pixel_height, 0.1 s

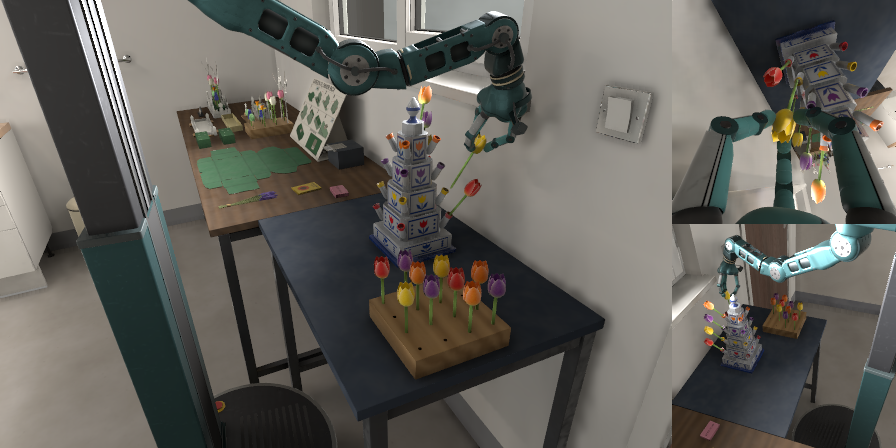R 297 311 948, -21 88 43, -88 -37 31, 25, tips 0 -20 152, 19 11 153, -18 10 152. Base. Camera 608, -3 46 89, 100 7 0

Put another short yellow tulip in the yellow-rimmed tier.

R478140298501500500485t500503499i497498499m502499499 B500500500
